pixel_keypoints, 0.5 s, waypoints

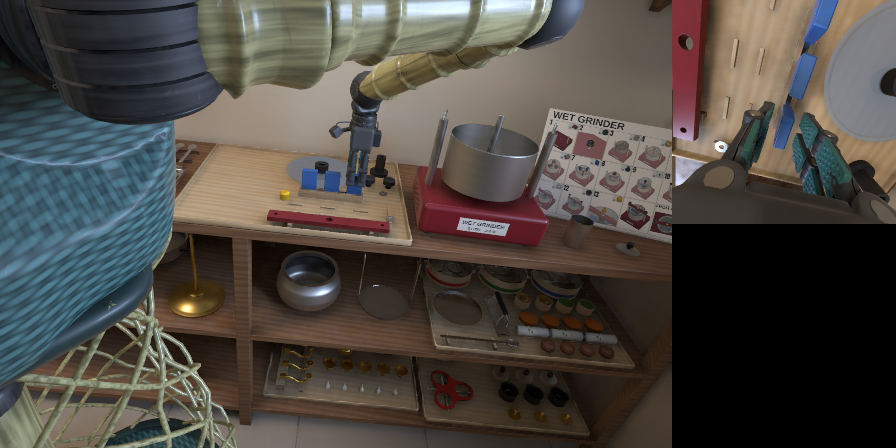R 54 -130 1141, -10 84 53, 3 -53 85, 36. Base. Camera 581, 10 -84 -54

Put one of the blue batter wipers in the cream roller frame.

R525366502519432515519426490 B500500500
